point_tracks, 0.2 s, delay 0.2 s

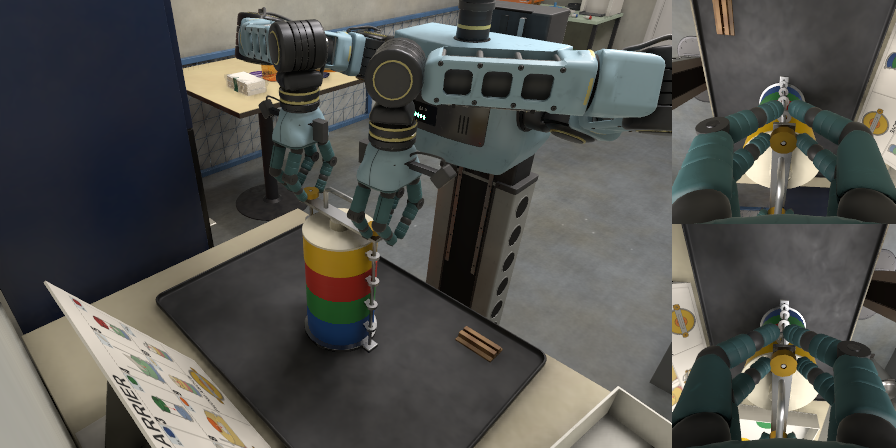R -54 -63 778, 0 84 54, 68 -40 62, 2, tips 19 -11 129, 19 7 127, -19 19 131, -19 -19 131. L 71 8 669, 0 84 55, -68 40 -61, 3, tips 19 11 128, 19 -8 127, -19 -20 131, -19 19 131. Base. Camera 629, 0 -84 -55
0: (299.3, 114.5, 0.713)
1: (297.4, 187.1, 0.771)
2: (307.1, 182.4, 0.785)
3: (0.019, -0.011, 0.129)
4: (0.019, 0.007, 0.127)
5: (-0.019, 0.019, 0.131)
6: (-0.019, -0.019, 0.131)
10: (390.2, 150.8, 0.603)
11: (379.9, 232.0, 0.662)
12: (389.9, 225.3, 0.676)
13: (0.019, 0.011, 0.128)
14: (0.019, -0.008, 0.127)
15: (-0.019, -0.020, 0.131)
16: (-0.019, 0.019, 0.131)
base: (0.000, 0.000, 0.000)

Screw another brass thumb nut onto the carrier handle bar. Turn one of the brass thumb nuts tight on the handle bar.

0: (310.9, 113.1, 0.718)
1: (300.5, 181.6, 0.787)
2: (326.0, 184.2, 0.779)
3: (0.019, -0.021, 0.131)
4: (0.019, 0.021, 0.131)
5: (-0.019, 0.021, 0.131)
6: (-0.019, -0.021, 0.131)
10: (377.0, 152.8, 0.599)
11: (358.1, 229.3, 0.668)
12: (388.4, 233.0, 0.660)
13: (0.019, 0.021, 0.131)
14: (0.019, -0.021, 0.131)
15: (-0.019, -0.021, 0.132)
16: (-0.019, 0.021, 0.132)
